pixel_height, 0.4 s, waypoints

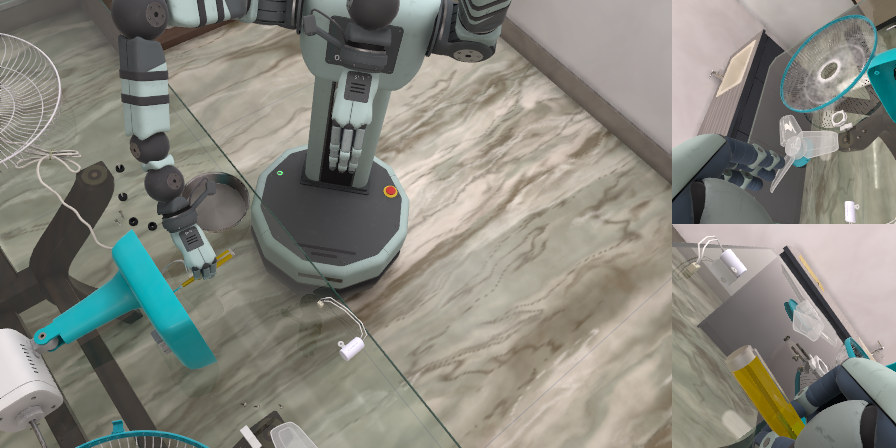R -137 1078 504, 9 97 -21, 53 -22 -82, 0, tips 15 34 103, 15 41 103, 5 38 51, -9 36 47. L 83 710 569, 0 100 0, 13 0 99, 81, tips 13 10 103, 18 -89 104, 3 -89 105, -11 -90 102. Camera 1133, 9 86 51, 99 -11 0

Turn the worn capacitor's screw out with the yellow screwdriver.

R204273054530495524500t502524487i505478485m500499502r500499501 L339138423500500500500
